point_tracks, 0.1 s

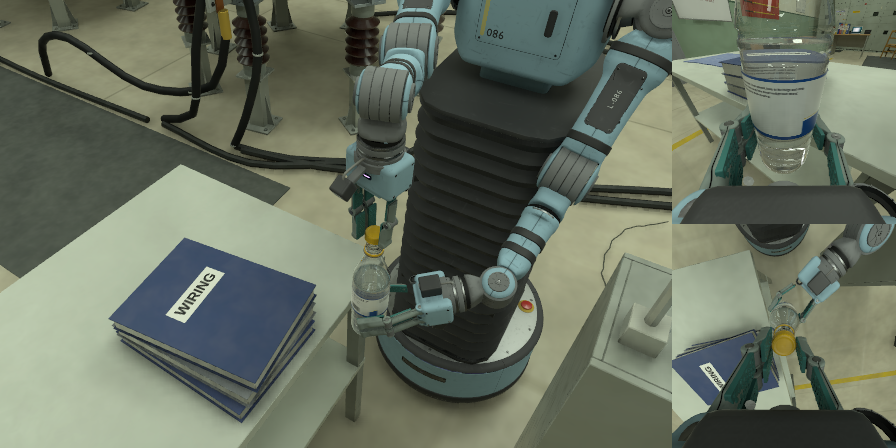R 59 9 780, 0 72 70, 71 49 -51, 30. L 54 153 918, -98 18 12, -5 -69 72, 62. Camera 804, 0 -72 -69
0: (378.1, 166.2, 0.696)
1: (361.7, 220.9, 0.793)
2: (386.2, 237.1, 0.768)
10: (432.3, 297.3, 0.904)
11: (363.4, 290.4, 0.947)
12: (367.5, 327.7, 0.888)

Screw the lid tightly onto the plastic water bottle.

0: (377.7, 172.7, 0.704)
1: (363.3, 227.5, 0.798)
2: (383.5, 241.0, 0.777)
10: (432.5, 296.8, 0.904)
11: (363.8, 292.6, 0.943)
12: (367.2, 324.3, 0.892)
